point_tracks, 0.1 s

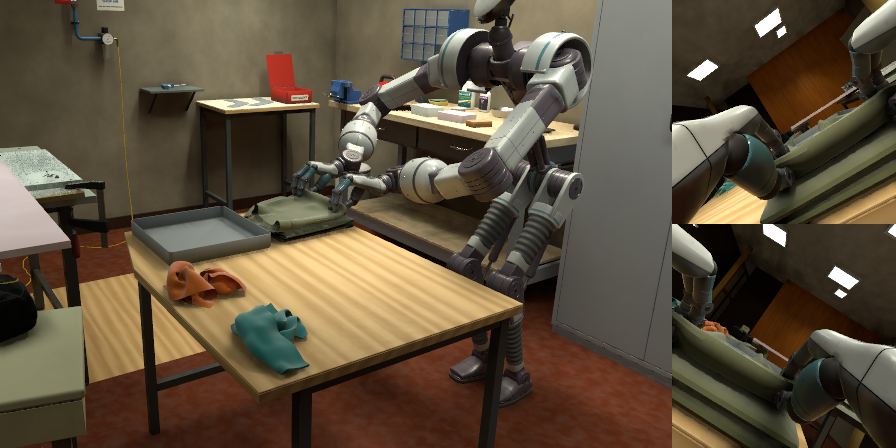R -117 -101 2207, -56 80 -24, -50 -55 -67, 0, tips 23 53 150, 30 74 154, 5 72 154. L 4 -50 2067, -61 78 -17, 55 57 61, 1, tips 23 -49 152, 32 -71 155, 6 -71 154. Base. Camera 1372, 3 -95 -31
0: (320.6, 166.4, 2.236)
1: (302.5, 195.2, 2.214)
2: (299.4, 191.8, 2.200)
3: (0.023, 0.053, 0.150)
4: (0.030, 0.074, 0.154)
5: (0.005, 0.072, 0.154)
10: (358.5, 178.8, 2.087)
11: (337.9, 209.3, 2.073)
12: (334.3, 205.5, 2.060)
13: (0.023, -0.049, 0.152)
14: (0.032, -0.071, 0.155)
15: (0.006, -0.071, 0.154)
base: (0.000, 0.000, 0.000)

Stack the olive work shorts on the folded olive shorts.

0: (322.8, 168.5, 2.246)
1: (303.9, 196.3, 2.219)
2: (300.9, 192.7, 2.206)
3: (0.025, 0.074, 0.140)
4: (0.029, 0.053, 0.146)
5: (0.006, 0.064, 0.150)
10: (361.1, 180.8, 2.097)
11: (339.5, 210.2, 2.078)
12: (336.2, 206.4, 2.066)
13: (0.025, -0.077, 0.140)
14: (0.029, -0.049, 0.146)
15: (0.006, -0.061, 0.150)
